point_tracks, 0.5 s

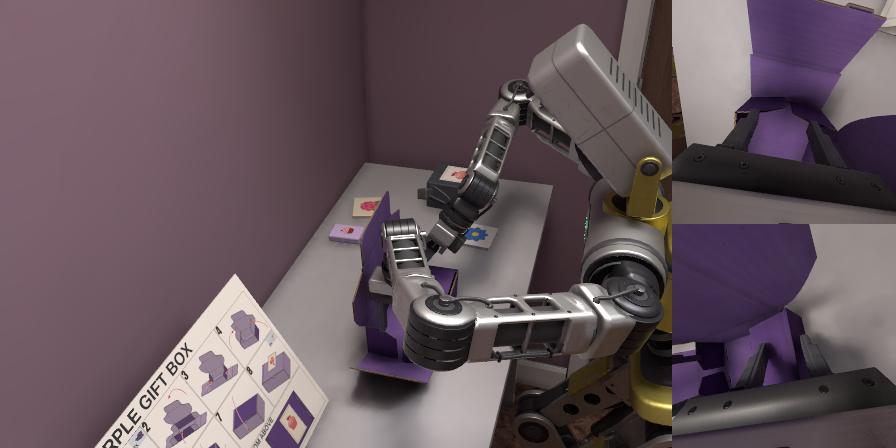R 174 90 1449, -52 76 39, 34 -24 91, 45. L 126 196 1285, 8 83 55, -93 -14 34, 67. Base. Camera 960, -7 -83 -55
0: (450.2, 222.8, 1.402)
1: (413.3, 270.3, 1.419)
2: (420.3, 261.1, 1.478)
10: (400.6, 276.7, 1.219)
11: (380.2, 322.9, 1.299)
12: (424.6, 331.6, 1.270)
base: (0.000, 0.000, 0.000)

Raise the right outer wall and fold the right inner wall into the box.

0: (446.5, 242.9, 1.401)
1: (413.5, 287.1, 1.452)
2: (420.6, 269.0, 1.502)
10: (398.7, 283.3, 1.226)
11: (379.2, 329.1, 1.307)
12: (423.8, 337.5, 1.276)
